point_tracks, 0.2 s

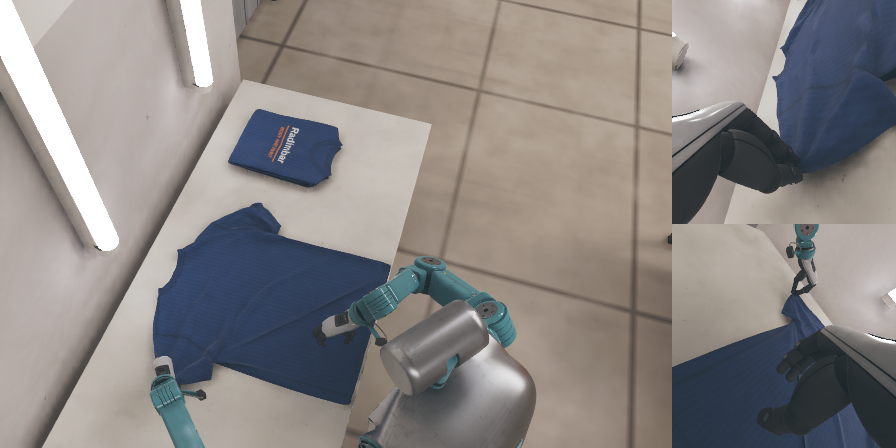R -3 318 1696, -4 56 83, -100 2 -6, 46, tips 15 16 124, 21 77 125, 4 78 125. L -470 426 1720, -23 50 83, 32 85 -43, 0, tips 15 -36 125, 21 -50 126, 5 -49 125. Base. Camera 1726, 4 -56 -83
0: (336.0, 321.2, 1.596)
1: (346.3, 339.8, 1.698)
2: (321.8, 340.6, 1.694)
3: (0.015, 0.016, 0.124)
4: (0.021, 0.077, 0.125)
5: (0.004, 0.078, 0.125)
10: (164.3, 364.3, 1.620)
11: (164.7, 381.6, 1.716)
12: (163.2, 374.7, 1.724)
13: (0.015, -0.036, 0.125)
14: (0.021, -0.050, 0.126)
15: (0.005, -0.049, 0.125)
base: (0.000, 0.000, 0.000)

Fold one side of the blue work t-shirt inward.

0: (335.8, 321.1, 1.597)
1: (346.2, 339.8, 1.698)
2: (321.6, 340.6, 1.694)
4: (0.021, 0.078, 0.125)
10: (163.6, 366.0, 1.618)
11: (164.1, 383.4, 1.713)
12: (162.4, 376.5, 1.721)
13: (0.020, -0.077, 0.103)
14: (0.018, -0.023, 0.111)
15: (0.005, -0.038, 0.118)
base: (-0.005, 0.014, -0.025)
